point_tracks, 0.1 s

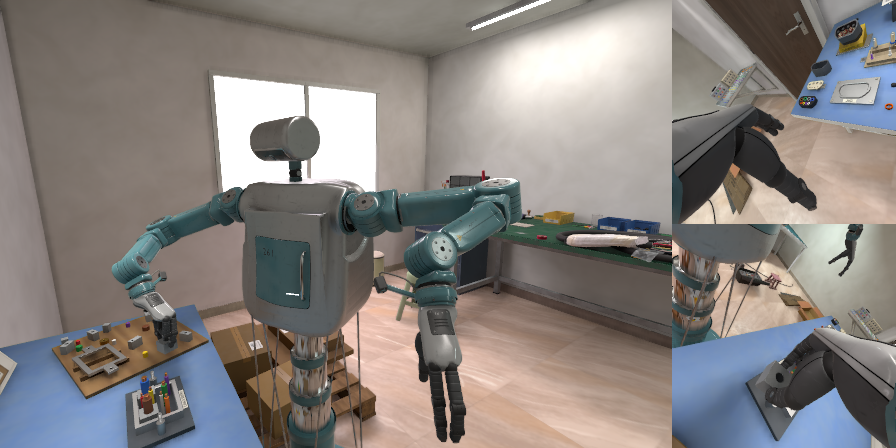R -467 321 909, 2 98 20, 84 9 -53, 20, tips 15 22 124, 15 69 125, 7 45 63. L 148 265 497, 1 98 19, 0 -19 98, 96, tips 15 12 123, 21 -106 124, 4 -106 125. Base. Camera 606, -2 -98 -19
0: (159.9, 298.8, 0.885)
1: (161.3, 337.4, 0.920)
2: (169.6, 341.5, 0.899)
3: (0.015, 0.022, 0.124)
4: (0.015, 0.069, 0.125)
5: (0.007, 0.045, 0.063)
10: (436.4, 325.8, 0.475)
11: (422.8, 374.5, 0.554)
12: (445.6, 430.3, 0.440)
13: (0.015, 0.012, 0.123)
14: (0.021, -0.106, 0.124)
15: (0.004, -0.106, 0.125)
base: (0.000, 0.000, 0.000)

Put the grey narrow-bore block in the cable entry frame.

0: (156.0, 307.1, 0.818)
1: (160.5, 349.0, 0.851)
2: (163.2, 353.0, 0.832)
3: (0.016, 0.036, 0.122)
4: (0.017, 0.055, 0.122)
10: (436.6, 325.9, 0.474)
11: (422.9, 374.6, 0.554)
12: (445.7, 430.5, 0.440)
